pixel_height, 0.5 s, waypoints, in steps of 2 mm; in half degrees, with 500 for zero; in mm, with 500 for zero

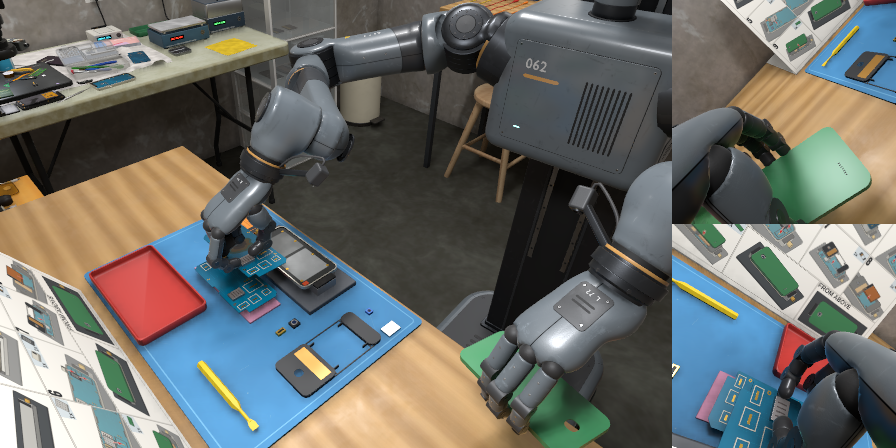R -142 492 553, 4 100 3, -85 5 -52, 7, tips 17 29 109, 25 61 109, 6 45 64, -14 43 57. L 199 444 310, 1 100 0, 89 -1 47, 68, tips 17 -6 124, 28 -90 125, 6 -90 125, -16 -91 121. Camera 1355, 0 61 79, 100 1 0

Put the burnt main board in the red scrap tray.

R165273431500500500493t503516493i499486492m500500501r500500500 L528378456500500500485t500487500i502507500m499505500r498502500
